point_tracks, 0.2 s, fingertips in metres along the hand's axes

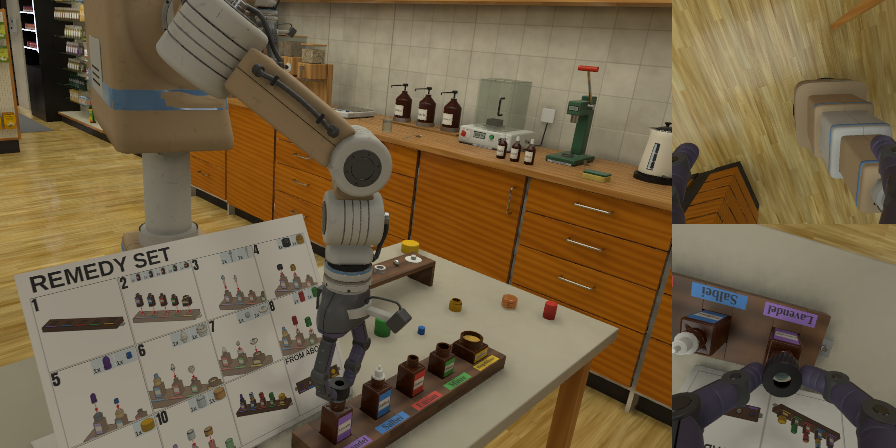R 4 214 727, -6 94 33, -56 24 -79, 23, tips 0 -21 145, 0 18 145. L -199 -413 1537, -7 94 33, 47 32 -82, 126, tips 0 75 146, 0 -74 147. Base. Camera 547, 6 -94 -33
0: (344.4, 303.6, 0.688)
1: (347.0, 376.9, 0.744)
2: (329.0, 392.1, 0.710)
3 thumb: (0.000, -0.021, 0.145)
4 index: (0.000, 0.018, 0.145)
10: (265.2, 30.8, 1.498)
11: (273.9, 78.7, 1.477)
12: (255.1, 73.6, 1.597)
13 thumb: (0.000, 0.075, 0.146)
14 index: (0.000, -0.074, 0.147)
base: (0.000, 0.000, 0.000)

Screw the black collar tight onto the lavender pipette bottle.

0: (343.6, 311.2, 0.692)
1: (343.5, 386.2, 0.742)
2: (331.8, 396.3, 0.720)
3 thumb: (0.000, -0.007, 0.140)
4 index: (0.000, -0.002, 0.137)
10: (265.1, 30.8, 1.498)
11: (273.8, 78.7, 1.477)
12: (255.0, 73.6, 1.597)
